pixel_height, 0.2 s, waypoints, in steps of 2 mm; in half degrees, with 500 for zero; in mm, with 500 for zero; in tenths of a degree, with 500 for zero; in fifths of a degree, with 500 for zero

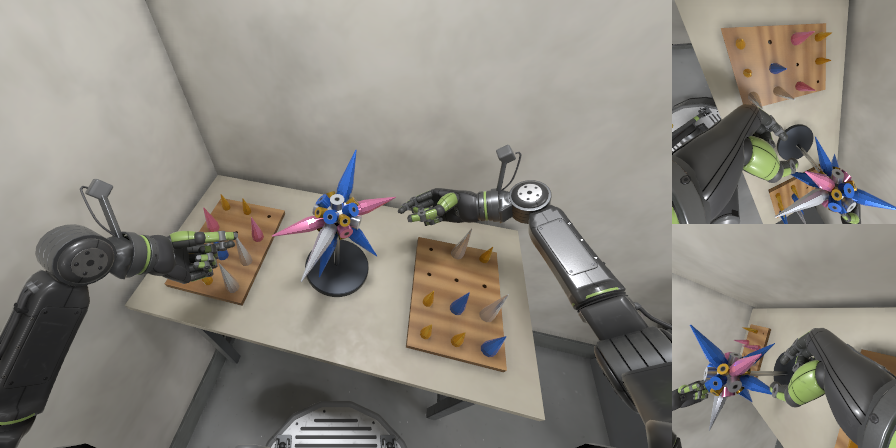R 154 492 412, -93 16 -33, -21 49 85, 18, tips 15 23 124, 15 70 125, 6 44 73, -10 41 64, -22 39 57. L -201 466 323, 87 26 41, 38 -90 -22, 18, tips 15 -23 125, 15 -69 125, 6 -43 73, -10 -40 64, -21 -39 58. Base. Head 0 52. Camera 1417, 0 79 61, 100 0 0

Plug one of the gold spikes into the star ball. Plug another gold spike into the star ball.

R412224455512496478494t500507499i500494499m500500501r500500502l501500501 L208241476502514524497t500498500i500501500m500500501r500500501l500500502 B500500500 E500500
